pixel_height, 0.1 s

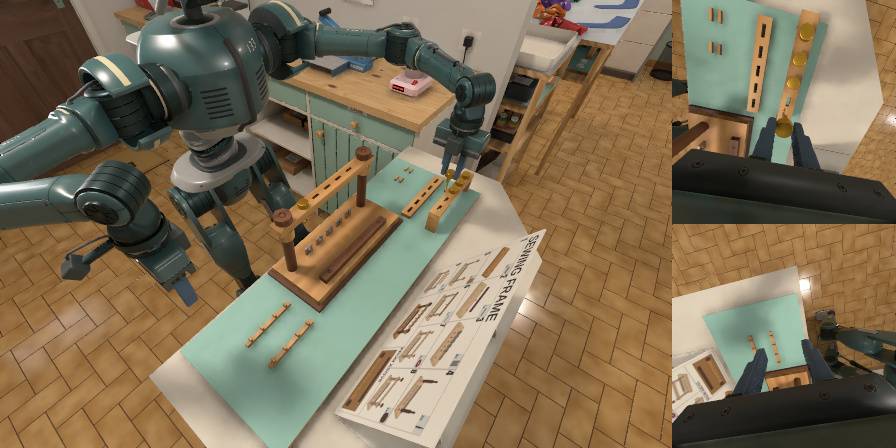R -265 470 292, 0 100 0, -78 0 63, 48. L 278 527 656, 0 100 0, 78 0 -63, 23. Base. Camera 712, -1 74 68, 100 2 0

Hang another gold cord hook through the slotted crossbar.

R178287242 L438167206500500500477
